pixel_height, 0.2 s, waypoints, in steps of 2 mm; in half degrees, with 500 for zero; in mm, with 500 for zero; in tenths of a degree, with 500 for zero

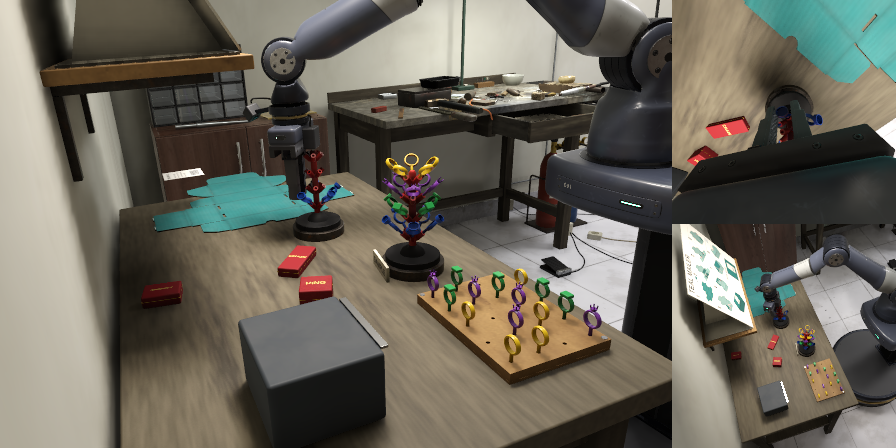R -84 271 874, 1 100 0, 25 0 97, 21. Base. Camera 1151, -2 36 93, 100 6 0

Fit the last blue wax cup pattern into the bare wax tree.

R298190439500500500499
